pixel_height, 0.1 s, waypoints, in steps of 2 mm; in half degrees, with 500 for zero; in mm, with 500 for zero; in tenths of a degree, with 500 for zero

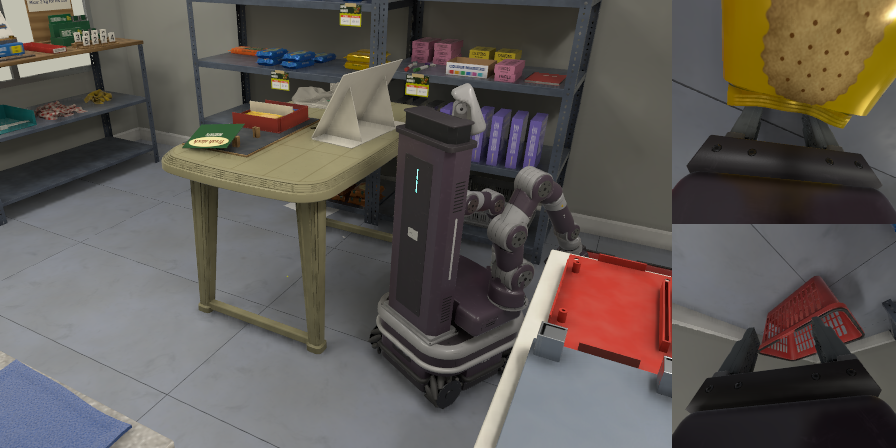R 854 997 1624, 43 88 21, -45 0 89, 74. L 716 1347 2031, 1 100 0, -99 0 16, 55. Base. Camera 1370, 0 45 90, 100 -1 0

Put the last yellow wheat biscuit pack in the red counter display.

R577273187500500500500 L491294012500484500500 B500500500
